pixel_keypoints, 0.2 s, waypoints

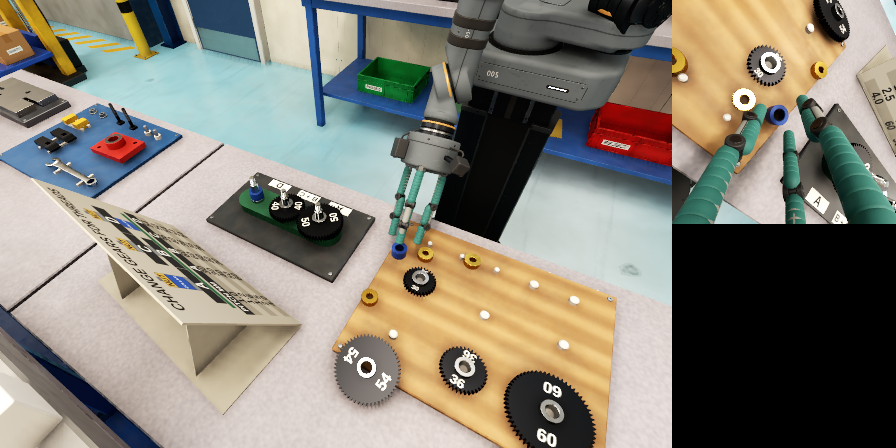R 139 21 703, -24 94 25, -40 14 -91, 48. Base. Camera 1436, -5 -66 -75

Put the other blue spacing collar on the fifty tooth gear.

R581444509567523508559532509 B500501500
